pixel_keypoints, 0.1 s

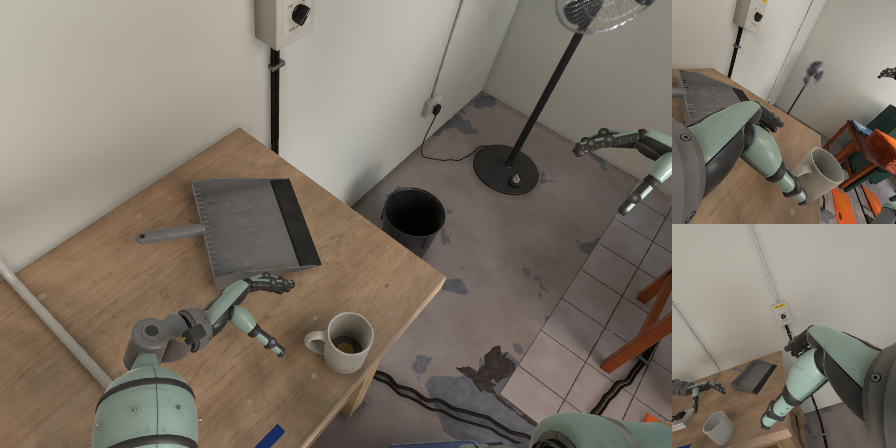R 418 -74 792, -85 48 22, -39 -85 35, 96, tips 15 -12 123, 21 106 124, 4 106 125, -13 107 122. L -88 152 835, 81 38 44, -6 80 -59, 96, tips 15 12 123, 21 -106 124, 4 -106 125, -13 -107 122. Camera 889, 10 -59 -80

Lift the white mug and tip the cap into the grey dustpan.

R840369500786474500744384500 L396615517i500500500m500500500
